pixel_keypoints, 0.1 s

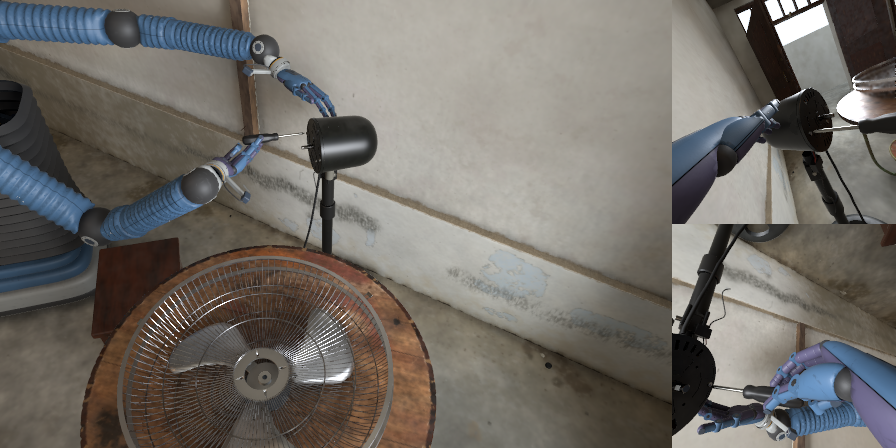R -212 -222 1271, 62 -72 30, -33 11 94, 17, tips 14 27 145, 23 56 142, 7 61 143, -9 36 58. L -102 -301 1370, 14 95 27, -85 -2 53, 6, tips 62 -120 84, 26 -136 133, 1 -146 137, -19 -135 133. Camera 1616, 5 -68 -73

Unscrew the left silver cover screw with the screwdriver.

R391422500423375505420378495t502526497i498492497m498484492r500500500 L457282500t500499500i500500500m500500500r500500500
